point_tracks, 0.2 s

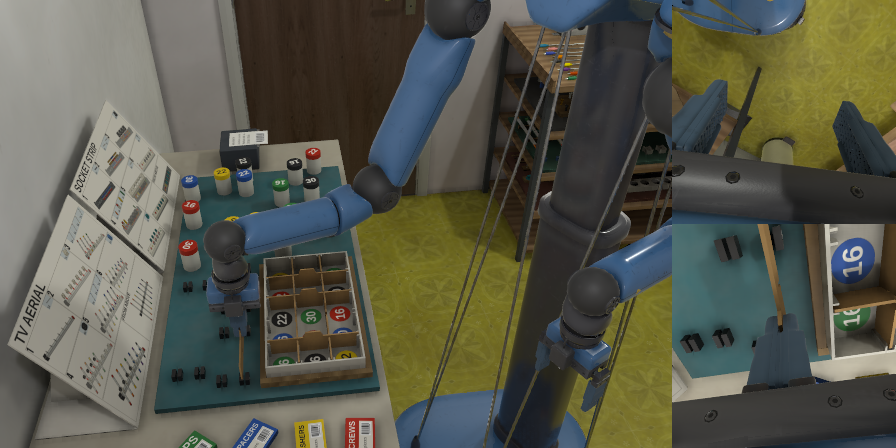R -191 206 1263, 3 79 62, 99 -8 6, 2. L 405 278 1118, 3 78 62, 54 51 -67, 94. Base. Camera 1042, -3 -78 -62
0: (231.5, 282.7, 1.189)
1: (233.6, 327.1, 1.262)
2: (244.8, 326.1, 1.263)
10: (578.4, 335.3, 1.044)
11: (590.6, 403.6, 1.080)
12: (540.1, 359.8, 1.157)
base: (0.000, 0.000, 0.000)

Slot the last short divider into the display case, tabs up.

0: (231.2, 272.2, 1.172)
1: (234.0, 317.1, 1.247)
2: (244.3, 316.5, 1.247)
10: (578.5, 335.2, 1.044)
11: (590.8, 403.6, 1.080)
12: (540.2, 359.7, 1.157)
